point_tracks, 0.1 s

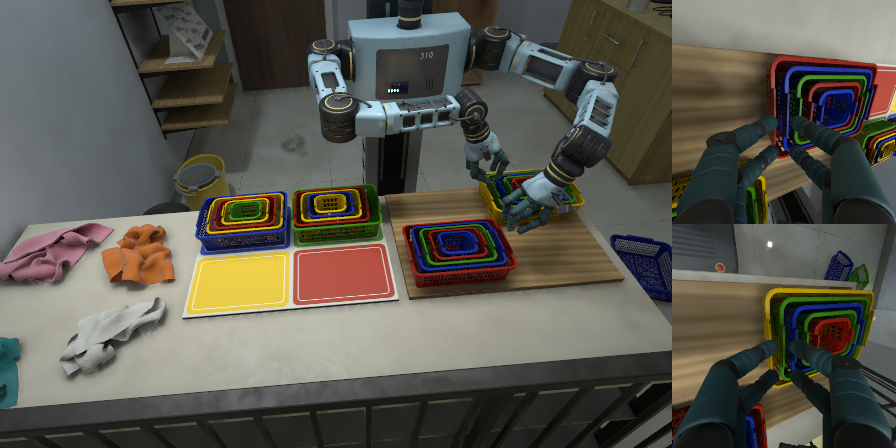R 415 -137 1073, 47 61 64, 88 -38 -28, 12, tips 19 -14 132, 19 14 131, -19 14 131, -19 -14 131. L 420 -4 937, -37 69 62, -93 -22 -31, 13, tips 19 14 131, 19 -14 131, -19 -14 131, -19 14 131. Base. Camera 806, -5 -72 -70
0: (478.3, 139.1, 0.996)
1: (483.0, 174.8, 1.077)
2: (494.6, 169.9, 1.068)
3: (0.019, -0.014, 0.132)
4: (0.019, 0.014, 0.131)
5: (-0.019, 0.014, 0.131)
6: (-0.019, -0.014, 0.131)
10: (549.3, 182.9, 0.863)
11: (507.9, 219.7, 0.932)
12: (518.7, 222.7, 0.942)
13: (0.019, 0.014, 0.131)
14: (0.019, -0.014, 0.131)
15: (-0.019, -0.014, 0.131)
16: (-0.019, 0.014, 0.131)
base: (0.000, 0.000, 0.000)

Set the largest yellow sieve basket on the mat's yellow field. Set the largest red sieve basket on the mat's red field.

0: (477.8, 140.8, 0.999)
1: (482.7, 176.2, 1.080)
2: (494.0, 171.4, 1.071)
6: (-0.019, -0.014, 0.132)
10: (548.7, 184.5, 0.865)
11: (507.4, 221.1, 0.935)
12: (518.3, 224.1, 0.945)
13: (0.019, 0.014, 0.132)
